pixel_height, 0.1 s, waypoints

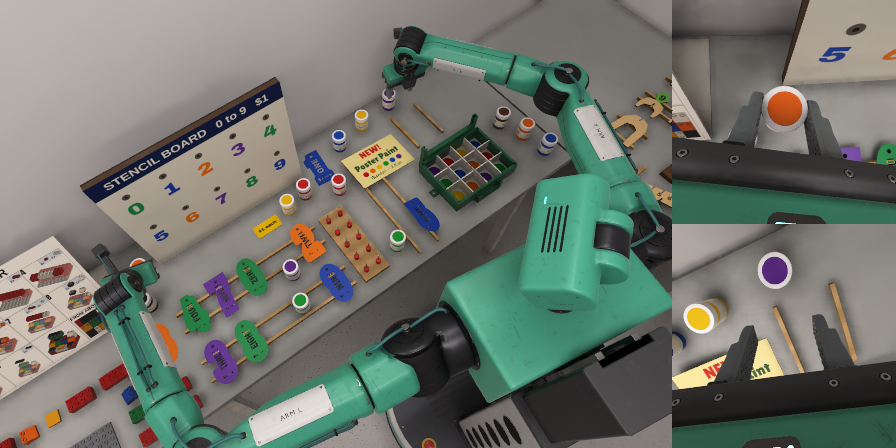R 115 1087 975, -7 98 19, 92 0 38, 55. L -550 1054 423, -25 76 60, 93 1 37, 41. Base. Camera 1221, -6 89 45, 100 7 0

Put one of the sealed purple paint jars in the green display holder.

R388082119502501501500 L162260164499517499494 B500500500
